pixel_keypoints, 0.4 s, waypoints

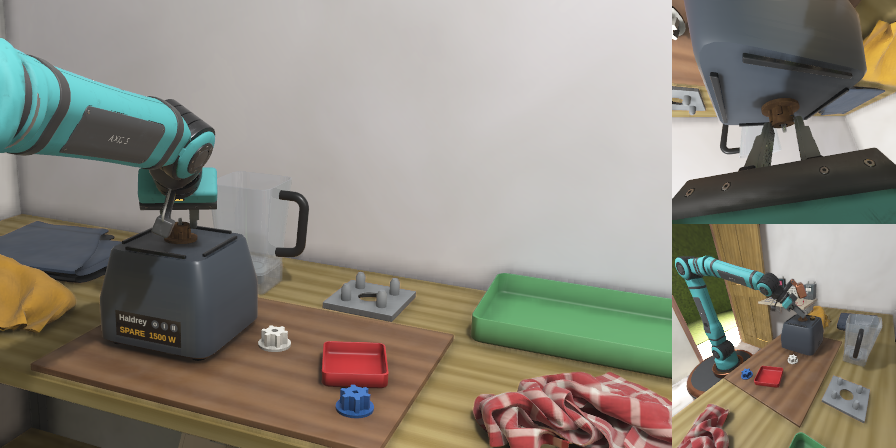R -244 -6 1204, -15 47 87, -98 1 -17, 29. Camera 539, 3 -96 -28

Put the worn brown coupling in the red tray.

R345382483362446484335446486
